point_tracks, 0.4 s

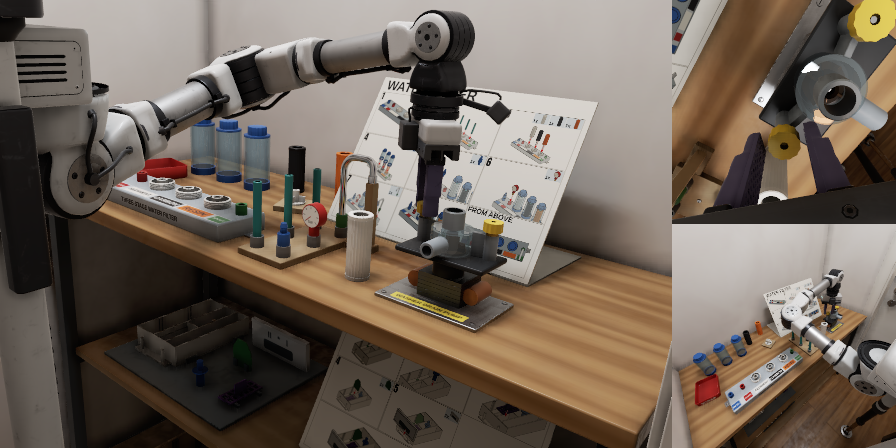R 127 -29 885, -5 95 31, 8 31 -95, 34. Base. Camera 365, 5 -95 -31
0: (433.9, 116.4, 0.848)
1: (421.8, 196.9, 0.911)
2: (430.3, 207.8, 0.860)
base: (0.000, 0.000, 0.000)

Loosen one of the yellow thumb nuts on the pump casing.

0: (433.6, 116.4, 0.848)
1: (426.3, 199.1, 0.901)
2: (424.9, 205.6, 0.869)
